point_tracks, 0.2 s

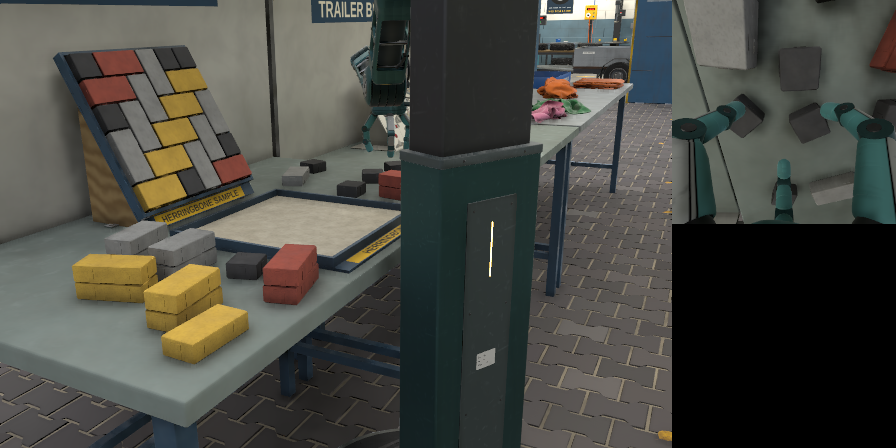R 143 -206 1780, 2 96 29, -86 17 -48, 98, tips 0 -59 153, 49 28 153, -49 28 153. Base. Camera 414, -2 -96 -29
0: (387.7, 102.3, 1.746)
1: (405.2, 144.6, 1.809)
2: (369.6, 149.4, 1.752)
3: (0.000, -0.059, 0.153)
4: (0.049, 0.028, 0.153)
5: (-0.049, 0.028, 0.153)
base: (0.000, 0.000, 0.000)

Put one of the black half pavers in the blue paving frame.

0: (391.6, 103.8, 1.771)
1: (407.0, 145.4, 1.836)
2: (375.7, 150.3, 1.776)
3: (0.000, -0.060, 0.153)
4: (0.045, 0.025, 0.153)
5: (-0.045, 0.026, 0.153)
